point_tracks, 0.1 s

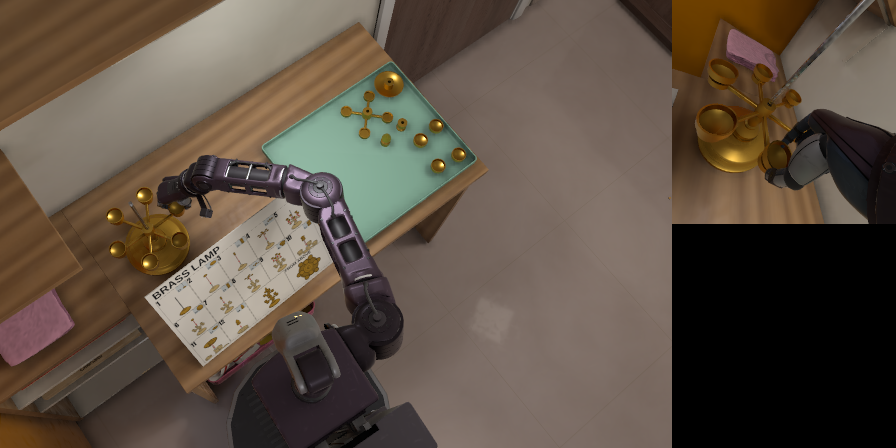R -385 -42 1616, -7 31 95, -100 1 -7, 21, tips 13 15 104, 13 61 105, 5 37 53, -9 35 47, -18 35 43. Base. Camera 1688, 6 -31 -95
0: (166.3, 187.1, 1.503)
1: (183.4, 205.3, 1.618)
2: (166.1, 205.4, 1.615)
3: (0.013, 0.015, 0.104)
4: (0.013, 0.061, 0.105)
5: (0.005, 0.037, 0.053)
6: (-0.009, 0.035, 0.047)
7: (-0.018, 0.035, 0.043)
base: (0.000, 0.000, 0.000)

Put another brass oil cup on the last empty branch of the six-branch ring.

0: (166.4, 187.7, 1.506)
1: (183.1, 205.8, 1.621)
2: (166.6, 205.9, 1.618)
3: (0.013, 0.014, 0.104)
4: (0.013, 0.062, 0.105)
6: (-0.009, 0.036, 0.047)
